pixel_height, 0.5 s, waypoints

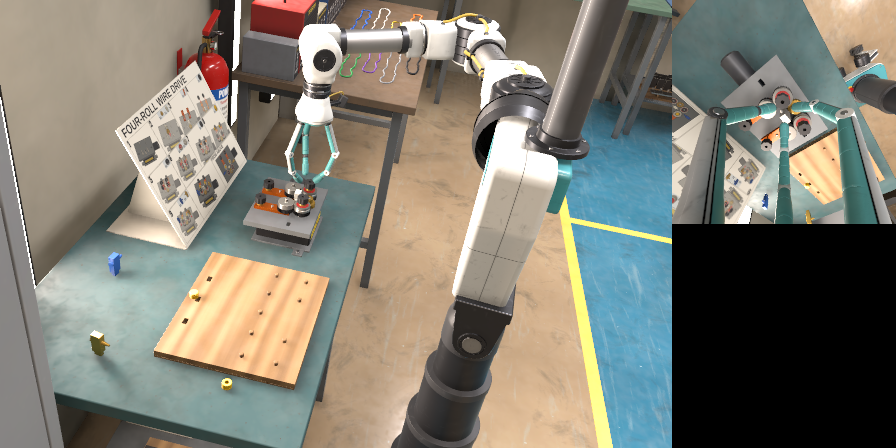R 29 775 1293, 0 100 -1, 20 -1 -98, 29, tips 0 -21 199, 18 10 200, -18 11 199. Camera 918, 7 57 82, 99 -12 0

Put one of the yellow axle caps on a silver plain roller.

R250213135501499500499t500501500i500499500m500500500
